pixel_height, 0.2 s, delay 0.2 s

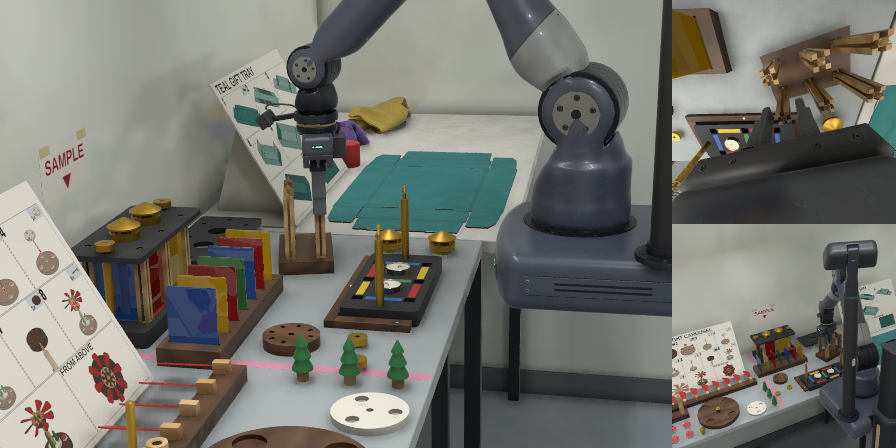R -43 508 1734, 0 100 0, -3 0 100, 34. Base. Camera 620, -1 30 95, 100 3 0

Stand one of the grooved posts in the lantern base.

R318204110500500500466 B500500500
